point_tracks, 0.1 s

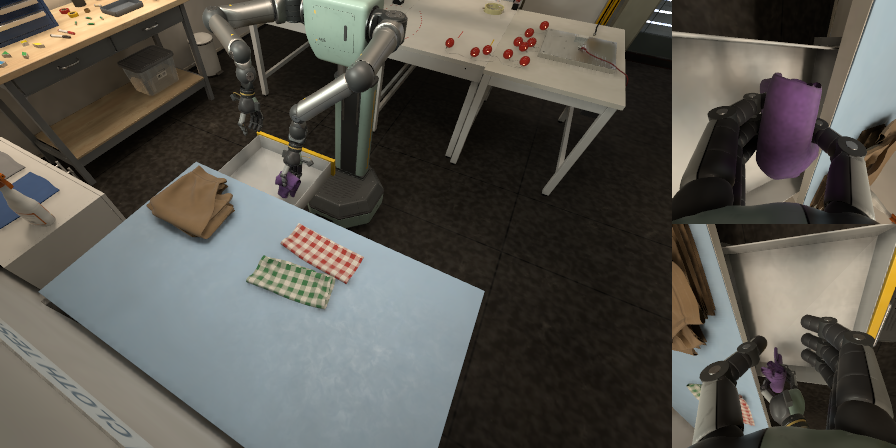R -379 -419 1404, -11 73 67, 47 -56 69, 40, tips 0 -29 145, 23 28 146, 0 28 147, -23 28 147. L -212 -186 1417, -24 87 43, -43 30 -85, 24, tips 0 26 144, 23 -16 147, 0 -16 146, -23 -16 147. Base. Camera 1824, 0 -60 -80
0: (247.2, 101.1, 1.323)
1: (244.7, 130.5, 1.384)
2: (253.6, 125.7, 1.424)
3: (0.000, -0.029, 0.145)
4: (0.023, 0.028, 0.146)
5: (0.000, 0.028, 0.147)
6: (-0.023, 0.028, 0.147)
10: (292.5, 155.3, 1.366)
11: (284.8, 182.1, 1.399)
12: (290.2, 180.3, 1.436)
13: (0.000, 0.026, 0.144)
14: (0.023, -0.016, 0.147)
15: (0.000, -0.016, 0.146)
16: (-0.023, -0.016, 0.147)
base: (0.000, 0.000, 0.000)

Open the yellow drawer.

0: (247.3, 101.1, 1.323)
1: (244.8, 130.5, 1.384)
2: (253.6, 125.7, 1.424)
4: (0.023, 0.027, 0.146)
5: (0.000, 0.027, 0.147)
6: (-0.023, 0.027, 0.146)
10: (293.6, 158.7, 1.384)
11: (285.6, 185.0, 1.415)
12: (290.6, 183.4, 1.451)
13: (0.000, 0.025, 0.144)
14: (0.023, -0.015, 0.147)
15: (0.000, -0.015, 0.146)
